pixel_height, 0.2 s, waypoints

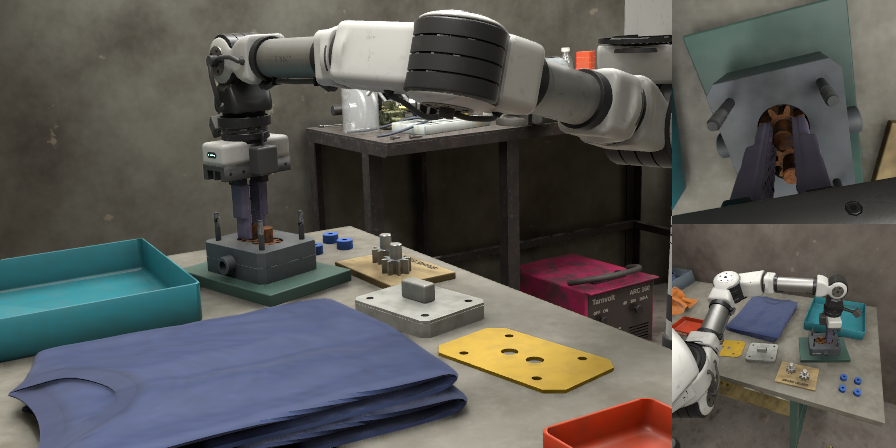R -127 254 1139, -1 100 1, 72 0 70, 15. Base. Camera 328, -1 22 98, 100 6 0

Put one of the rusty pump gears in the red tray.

R251222081500500500485 B500500500
